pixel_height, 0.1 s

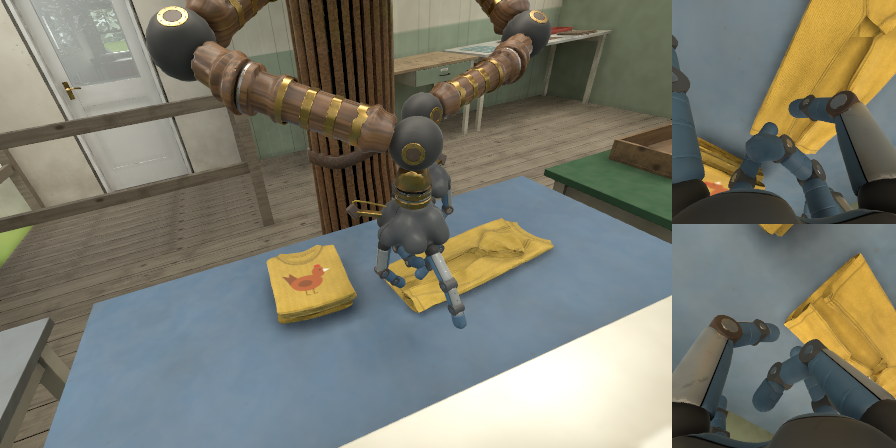R 95 473 522, -2 100 5, 90 -1 43, 26, tips 0 -21 177, -26 0 113, 0 25 179, -139 0 161. L 156 488 701, 1 100 -3, 99 -1 13, 27, tips 0 22 177, 142 0 162, 0 -25 179, 26 0 113. Base. Camera 586, -6 54 84, 99 11 0

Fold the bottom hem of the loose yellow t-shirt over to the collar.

R413277108500500500500t500500500i500500500m500500500r499500499 L412232096498491499501t500500500i504500496m500500500r500500501 B500500500
